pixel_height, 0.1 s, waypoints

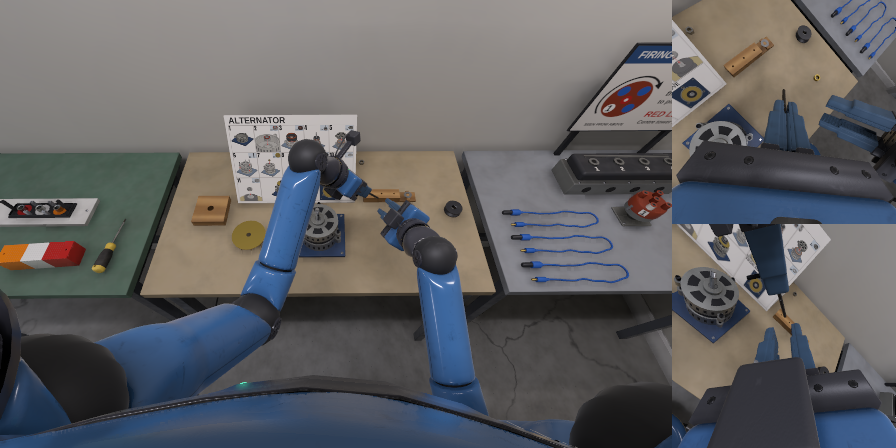R 128 614 434, -24 50 83, 57 -62 54, 20. L 70 602 483, 56 78 28, 59 -14 -79, 4. Base. Camera 888, 0 84 54, 100 0 0

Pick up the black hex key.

R393210276500501500500 L360185297500500500496 B500500500
